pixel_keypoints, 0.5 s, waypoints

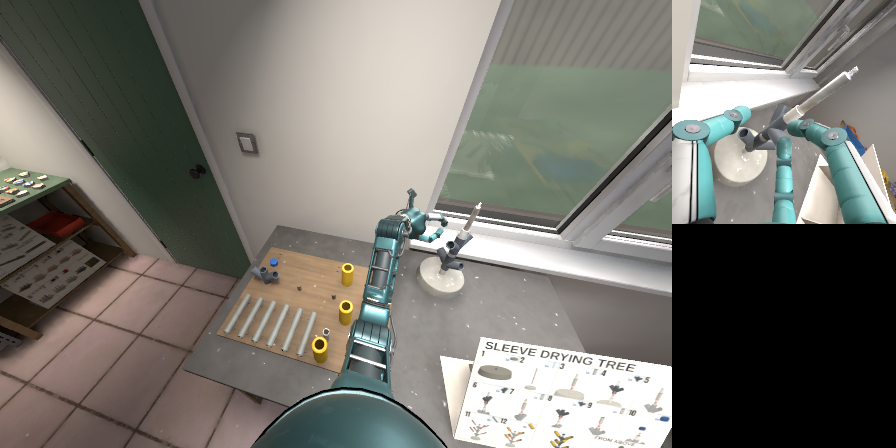R 332 7 720, 92 9 38, 29 50 -81, 37, tips 0 -52 153, 12 7 153, -12 7 152. Base. Head 8 43. Camera 791, 0 -73 -68

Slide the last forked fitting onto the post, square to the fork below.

R542526534564500532573499538t500500500i500501500m500500500 B500500500 E504501
